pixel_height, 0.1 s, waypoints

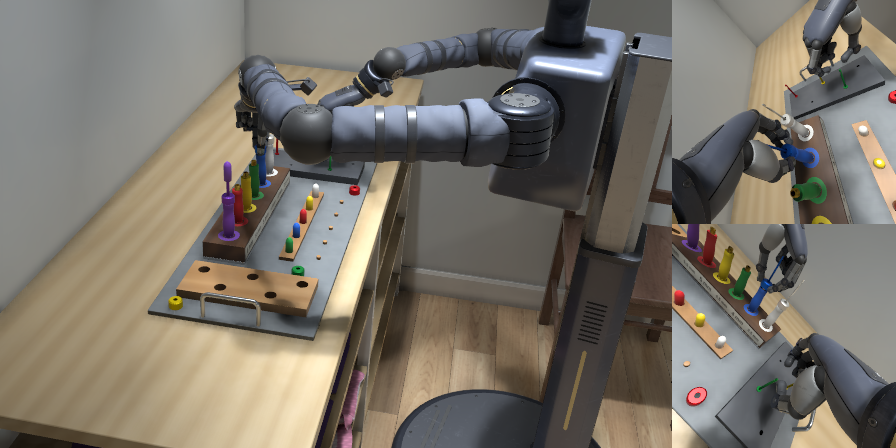R 20 751 1699, -13 99 -1, -99 -13 -10, 12, tips 18 27 106, 17 66 108, 7 43 74, -10 40 66, -21 40 59. L -128 713 1567, -4 100 -1, 11 -1 -99, 16, tips 16 -32 124, 25 -62 126, 6 -62 125, -10 -41 57, -22 -41 51. Base. Camera 854, 2 50 87, 100 -5 0

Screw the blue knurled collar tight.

R328139103500501499501t500500499i500500500m500500500r500500499l500500500 L258145141501522499486t500485495i498509498m500505498r500498499l501501501 B500500500
